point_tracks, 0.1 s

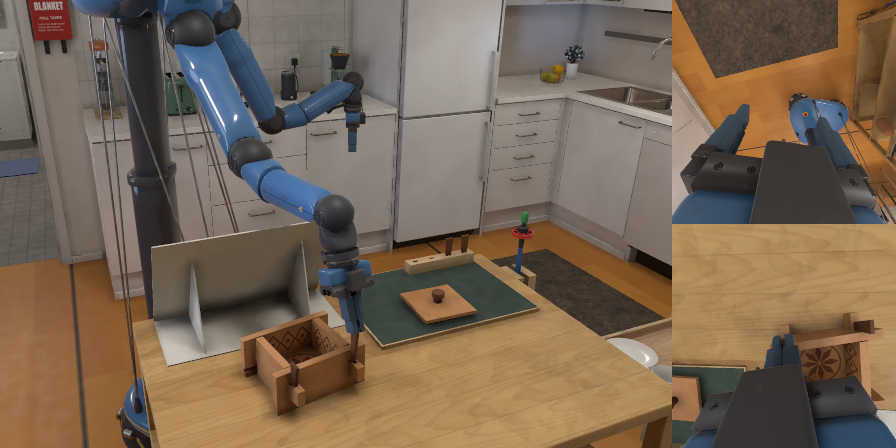R 37 199 1215, 18 98 12, -84 21 -51, 5. L 59 -288 2262, 0 92 39, -1 39 -92, 94. Base. Camera 809, 1 -92 -39
0: (343.0, 265.4, 1.201)
1: (359.3, 323.3, 1.221)
2: (348.7, 327.1, 1.208)
10: (351.7, 110.6, 2.214)
11: (351.4, 147.9, 2.209)
12: (351.0, 139.2, 2.314)
base: (0.000, 0.000, 0.000)

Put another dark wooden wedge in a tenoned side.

0: (342.5, 269.7, 1.205)
1: (357.8, 327.7, 1.224)
2: (349.3, 330.8, 1.213)
10: (351.6, 110.6, 2.215)
11: (351.3, 147.9, 2.210)
12: (350.9, 139.2, 2.314)
